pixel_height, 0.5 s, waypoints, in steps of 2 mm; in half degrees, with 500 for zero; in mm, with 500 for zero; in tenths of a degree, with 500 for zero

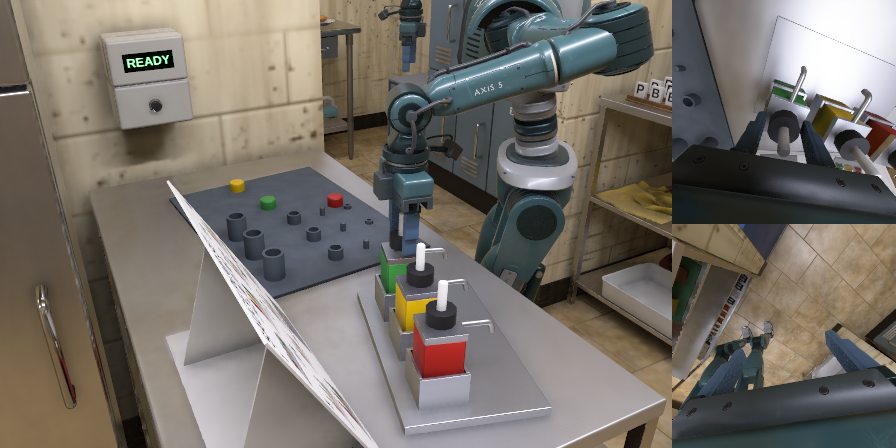R 208 387 1826, 0 100 0, 25 0 97, 110. L 94 450 840, -1 100 0, 25 0 -97, 48. Base. Camera 1475, -1 45 89, 100 2 0

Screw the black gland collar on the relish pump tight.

R408062544 L401238513501416500500 B500500500
